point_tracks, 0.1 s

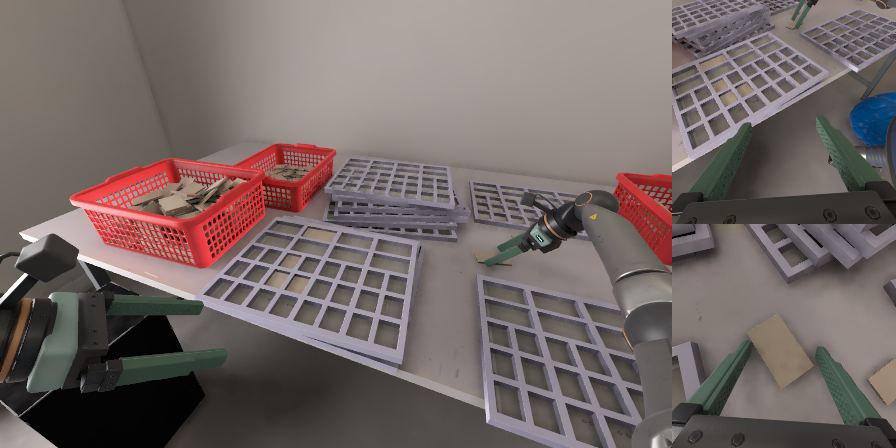R 421 80 717, -39 50 78, 72 -36 59, 80. L -162 129 332, 64 24 73, 62 40 -67, 80. Camera 1214, 0 -85 -53
0: (540.5, 232.0, 0.624)
1: (488.5, 262.1, 0.687)
2: (502.7, 245.7, 0.747)
10: (66.9, 335.2, 0.244)
11: (214.3, 360.2, 0.298)
12: (190.0, 304.7, 0.365)

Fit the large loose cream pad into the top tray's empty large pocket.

0: (540.5, 232.0, 0.624)
1: (491.1, 259.1, 0.698)
2: (500.4, 248.4, 0.736)
10: (67.0, 335.3, 0.244)
11: (214.4, 360.3, 0.298)
12: (190.0, 304.8, 0.366)
